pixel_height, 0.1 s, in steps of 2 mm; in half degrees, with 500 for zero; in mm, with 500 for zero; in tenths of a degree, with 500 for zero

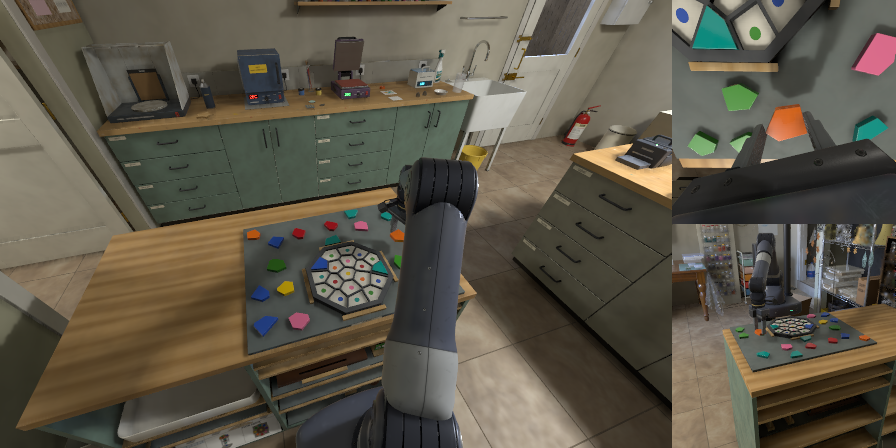R 219 610 633, 0 100 1, -56 -1 83, 55. Base. Camera 1532, 0 66 75, 100 0 0

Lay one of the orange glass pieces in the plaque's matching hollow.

R391240464500521500497 B500500500
